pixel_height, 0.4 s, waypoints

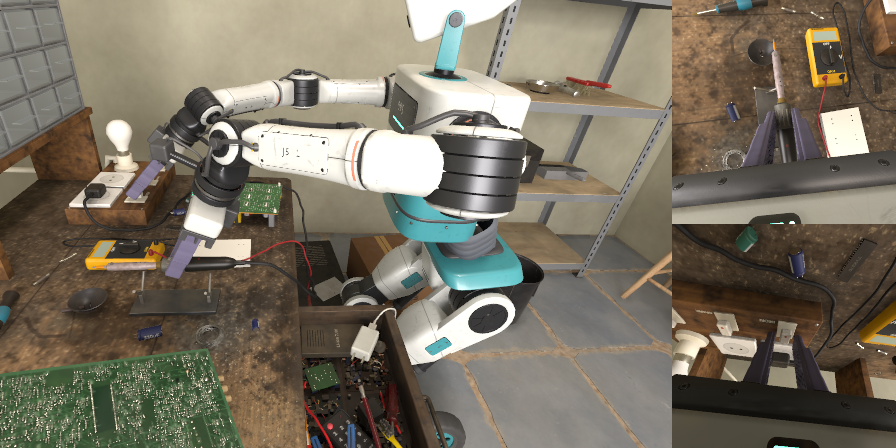R -423 419 789, -64 76 -8, 13 0 -99, 28. L -232 406 514, -46 88 10, -13 -17 98, 24. Base. Camera 486, 5 51 86, 100 -9 0

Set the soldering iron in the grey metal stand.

R150165117500500500500 L176261081500500500488 B500500500
